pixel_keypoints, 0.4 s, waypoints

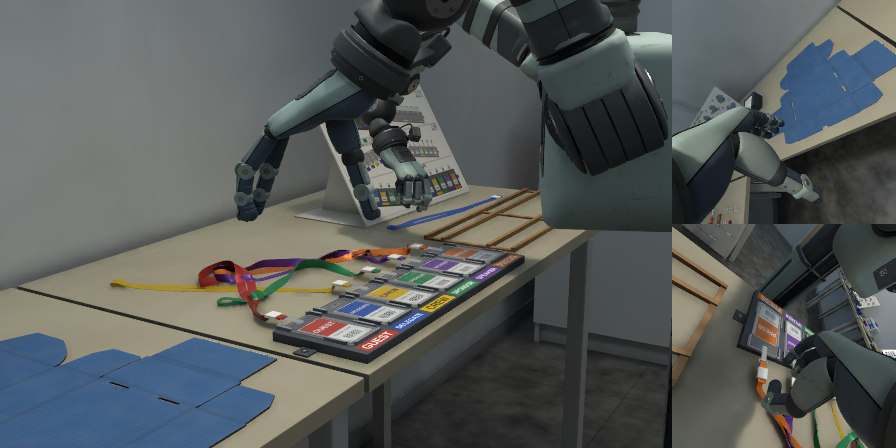R 138 -23 1544, 2 97 24, 49 20 -85, 15, tips 14 20 91, 14 59 92, 5 37 62, -8 34 56. L -20 -14 712, 2 97 24, 98 3 -20, 81, tips 13 10 103, 18 -89 104, 3 -90 105, -11 -90 102. Base. Camera 427, -2 -97 -24

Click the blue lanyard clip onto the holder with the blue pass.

R605381565597471563614475566t500500500i500499500m500500499r500500499 L470253501 B500500500
